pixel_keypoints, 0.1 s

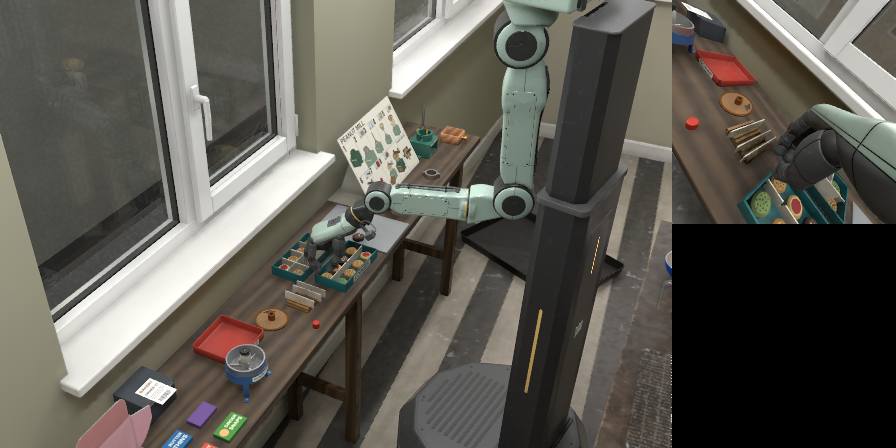R -33 117 2078, -9 83 55, -99 -12 2, 13, tips 19 41 149, 30 72 150, 8 72 150, -13 49 79. Camera 1321, -1 -83 -55

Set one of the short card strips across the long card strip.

R485511496489566497474566494t500500500i500501500m500500500r500500500
